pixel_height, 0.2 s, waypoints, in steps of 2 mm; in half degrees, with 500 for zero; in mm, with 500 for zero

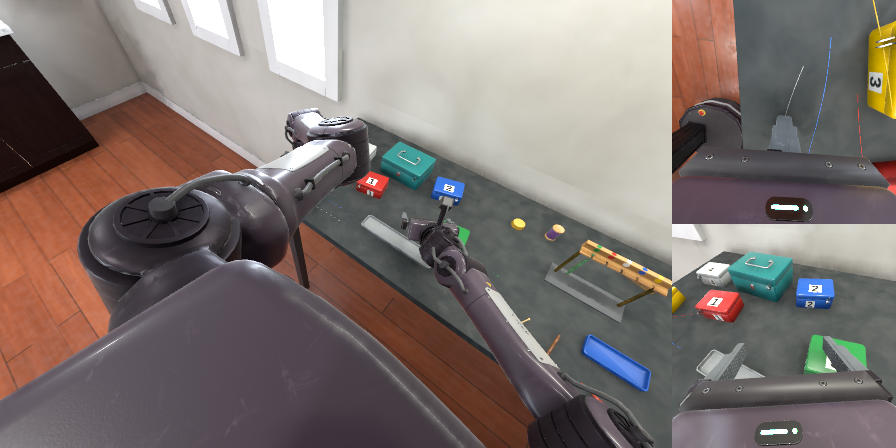R 249 632 481, 15 57 81, 98 0 -19, 110. L -77 700 608, 0 100 0, 65 0 76, 0. Camera 1572, 0 80 59, 100 0 0

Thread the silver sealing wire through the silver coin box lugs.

R425219470499499500500 L312198443500500500501
